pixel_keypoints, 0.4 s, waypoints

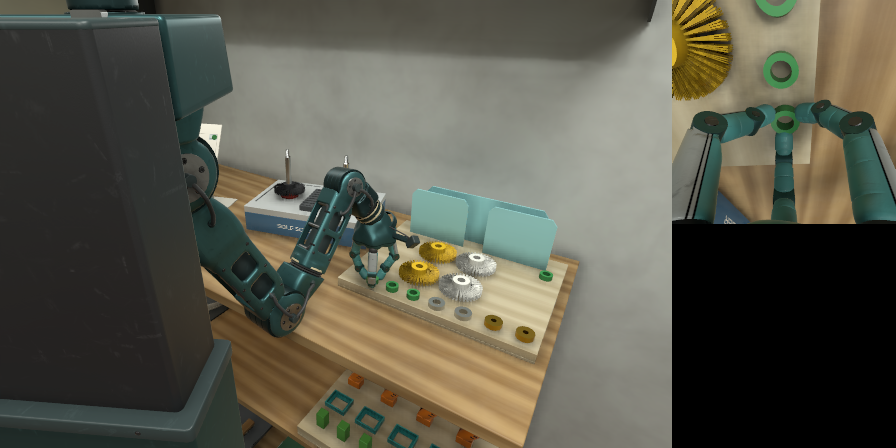R 82 118 931, 0 89 45, -92 17 -34, 21, tips 0 -18 151, 18 10 152, -15 9 152. Base. Camera 1366, 0 -89 -45

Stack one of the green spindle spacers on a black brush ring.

R537505499540573496530577502t500515493i479488487m520488488 B500500500
